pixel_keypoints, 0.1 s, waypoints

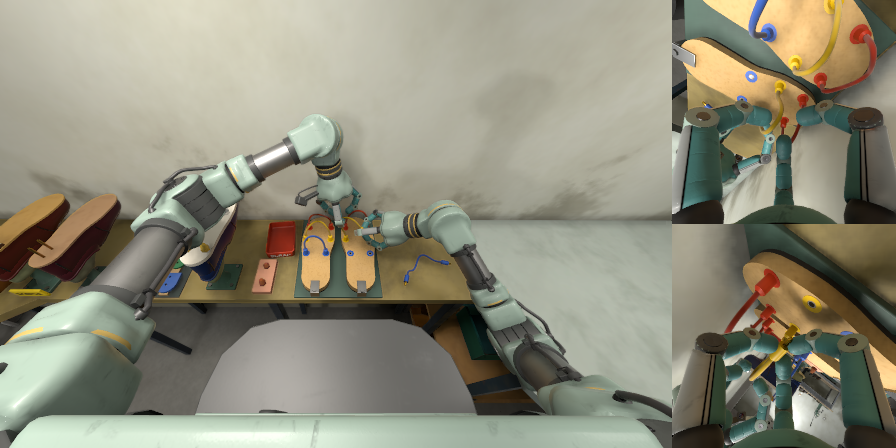R 74 24 653, -70 12 70, -25 88 -40, 13, tips 0 -15 132, 11 7 132, -13 7 131. L 16 -20 627, 20 67 72, -85 -25 46, 30, tips 0 23 133, 20 -11 133, -20 -12 132. Base. Head 0 49. Camera 581, 0 -66 -75

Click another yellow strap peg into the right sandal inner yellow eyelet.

R564506484529508492528517501t500505497i499496498m502498499 L496437501498486498511491504t500500500i501499500m500500500 B500500500 E504498
